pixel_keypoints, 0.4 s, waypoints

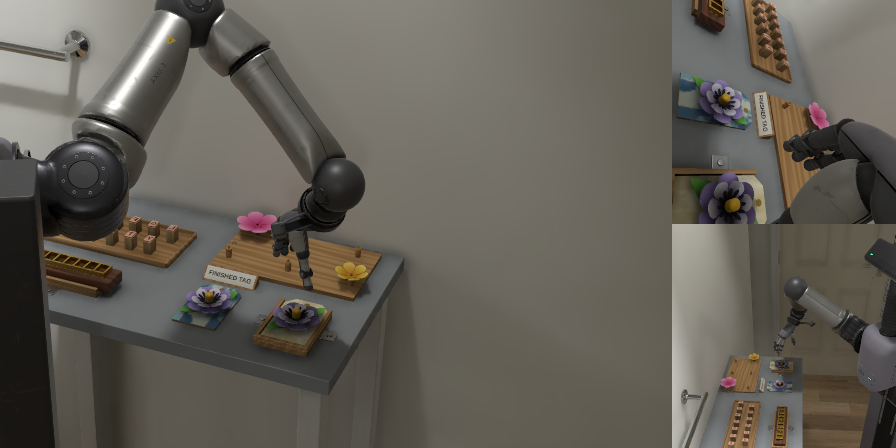R -61 61 1612, -6 87 48, -45 -45 77, 81, tips 13 -11 103, 17 89 104, 3 90 105, -11 90 102. Base. Camera 1753, 5 -88 -48

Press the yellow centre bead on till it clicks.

done
